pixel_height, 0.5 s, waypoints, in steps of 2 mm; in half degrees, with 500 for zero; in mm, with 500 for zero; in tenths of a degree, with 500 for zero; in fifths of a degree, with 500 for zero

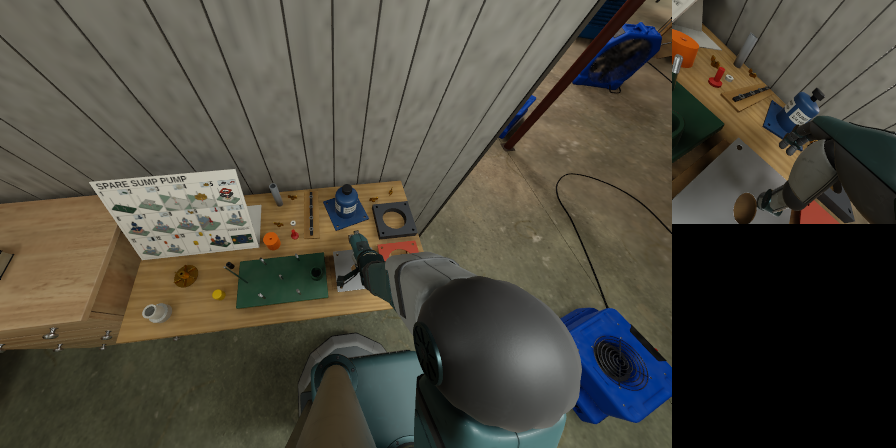R 66 714 270, -1 99 11, -12 -11 99, 67, tips 15 6 125, 24 88 125, 6 88 125. Base. Head 83 62. Camera 1635, 0 88 47, 100 0 0

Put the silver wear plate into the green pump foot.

R353256436500502502501t500500500i500499500m500500500 B500500500
